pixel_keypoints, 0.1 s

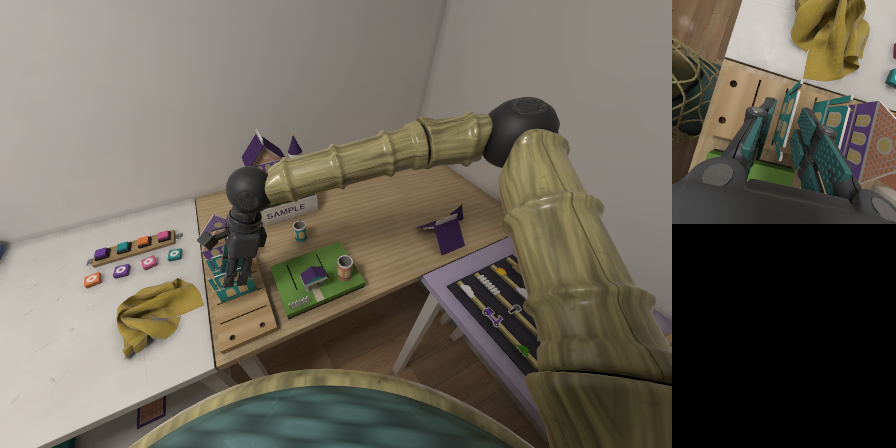R -240 116 599, -35 77 53, -43 -63 64, 30. Base. Head 5 45. Camera 620, 0 -71 -70

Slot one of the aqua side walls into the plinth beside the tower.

R406515500399577517397567484 B500500500
